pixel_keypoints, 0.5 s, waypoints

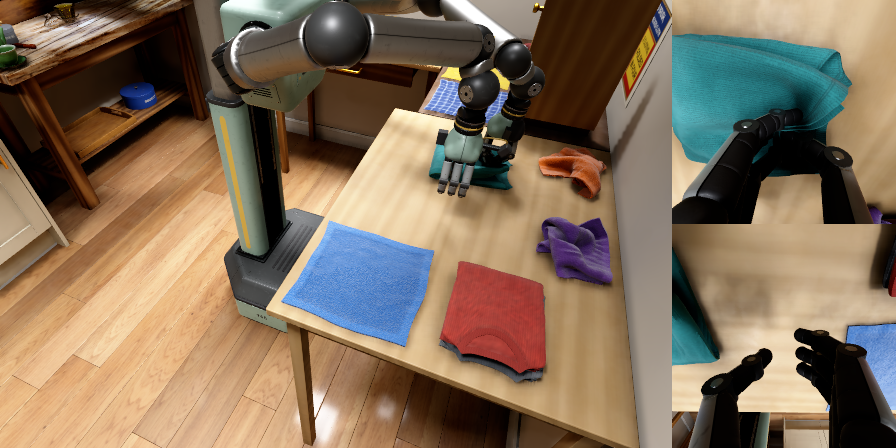R 272 -94 957, -2 71 70, -30 66 -68, 26, tips 0 -23 145, 23 20 147, 0 21 147, -23 21 147. L 427 -173 1139, -11 69 71, 95 29 -14, 0, tips 0 7 143, 23 10 141, 0 -10 150, -23 11 141. Base. Camera 1508, 1 -72 -70

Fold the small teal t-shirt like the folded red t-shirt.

R627373500t500499500i500500500m500501500r500500500 L672351499663410498646403501t500520502i500469505m500486498r500465505
